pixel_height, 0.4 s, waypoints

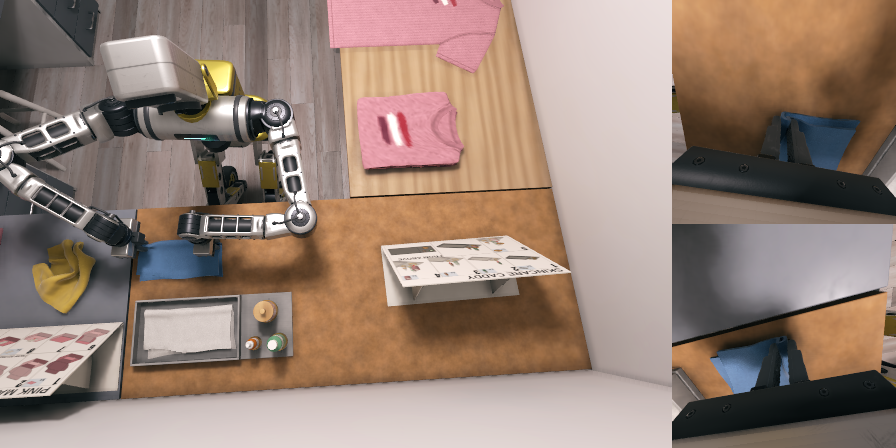R -598 1105 211, 0 100 -3, -2 3 100, 11. L -369 1105 216, 0 100 -3, 2 -3 -100, 10. Base. Camera 1123, 1 97 25, 100 -1 0

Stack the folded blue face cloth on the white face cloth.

R142247014499500500494 L215245014499499499495 B500500500
